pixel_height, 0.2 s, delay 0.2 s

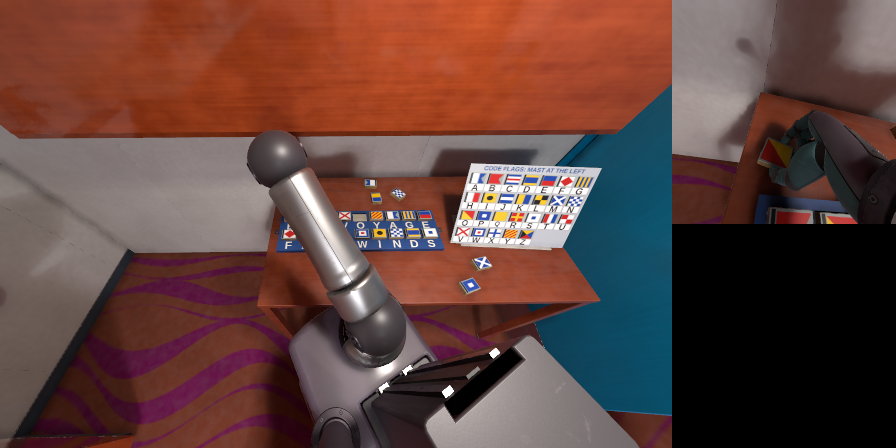R -200 717 657, -34 94 8, 24 0 97, 24, tips 15 18 124, 15 71 125, 6 44 67, -10 41 59, -21 40 54. Base. Camera 747, 0 81 59, 100 0 0

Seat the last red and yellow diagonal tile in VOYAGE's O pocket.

R298196066499532498485t500506499i500494499m500501500r500500500l500500500 B500500500
